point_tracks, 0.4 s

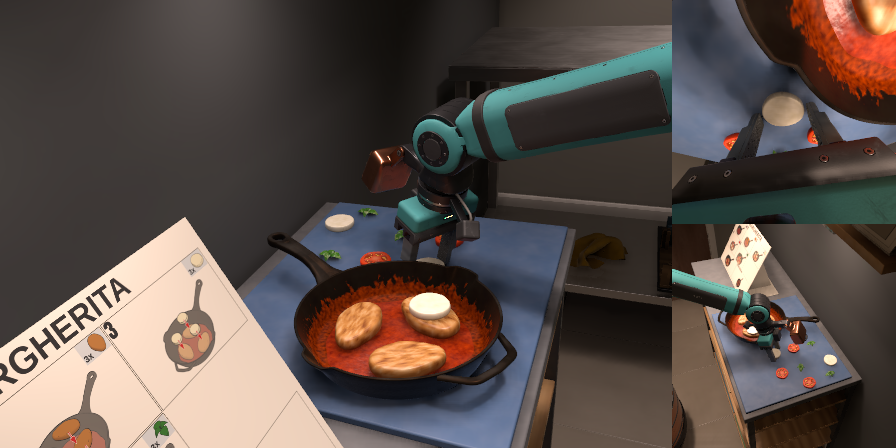R 137 57 972, -6 76 65, -85 29 -43, 59. Camera 518, -8 -89 -44
0: (438.6, 198.4, 0.894)
1: (445.7, 252.3, 0.989)
2: (404.2, 268.9, 0.955)

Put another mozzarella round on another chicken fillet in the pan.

0: (438.4, 198.6, 0.894)
1: (441.8, 254.0, 0.986)
2: (408.1, 267.5, 0.958)
